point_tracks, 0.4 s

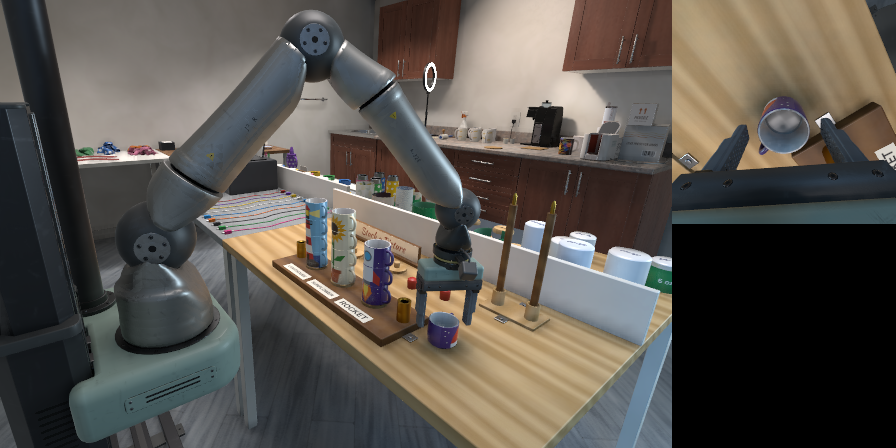R 211 186 733, -2 95 31, -100 1 -10, 84. Base. Camera 455, 1 -95 -31
0: (449.7, 261.5, 0.695)
1: (468.2, 316.6, 0.738)
2: (417.1, 318.6, 0.728)
base: (0.000, 0.000, 0.000)

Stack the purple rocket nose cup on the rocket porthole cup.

0: (448.1, 274.4, 0.704)
1: (466.5, 328.2, 0.746)
2: (415.9, 330.4, 0.736)
